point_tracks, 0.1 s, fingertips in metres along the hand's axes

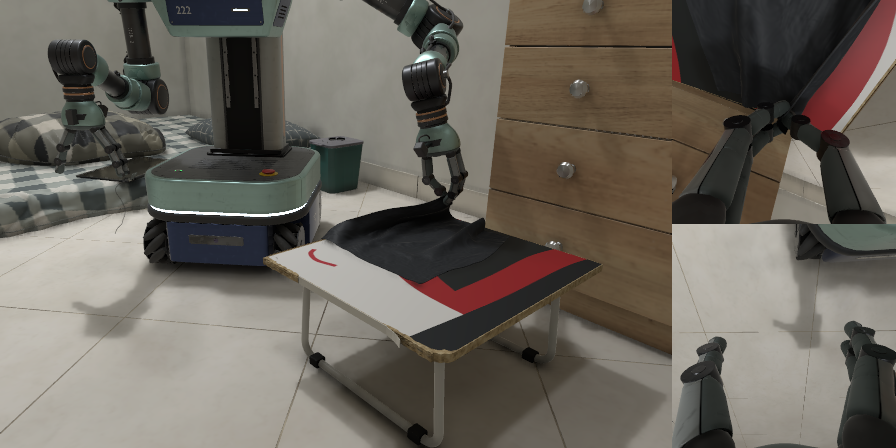R -544 -124 1115, -1 94 33, 99 4 -10, 126, tips 0 -75 146, 12 74 147, -12 74 147. L 228 -58 1024, 25 93 28, -75 1 66, 0, tips 0 5 146, 12 -2 147, -12 -1 146. Camera 559, 0 -94 -34
0: (81.2, 112.2, 1.075)
1: (59.2, 166.1, 1.122)
2: (121.3, 168.2, 1.107)
3 thumb: (0.000, -0.075, 0.146)
4 index: (0.012, 0.074, 0.147)
5 middle: (-0.012, 0.074, 0.147)
10: (435.3, 137.1, 0.991)
11: (442.7, 194.7, 1.030)
12: (451.5, 194.2, 1.017)
13 thumb: (0.000, 0.005, 0.146)
14 index: (0.012, -0.002, 0.147)
15 middle: (-0.012, -0.001, 0.146)

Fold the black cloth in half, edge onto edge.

0: (81.2, 112.2, 1.075)
1: (59.2, 166.1, 1.122)
2: (121.3, 168.1, 1.107)
10: (452.7, 132.6, 0.962)
11: (455.7, 191.6, 1.008)
12: (465.0, 191.8, 0.995)
13 thumb: (0.000, -0.021, 0.130)
14 index: (0.012, 0.020, 0.135)
15 middle: (-0.012, 0.017, 0.136)
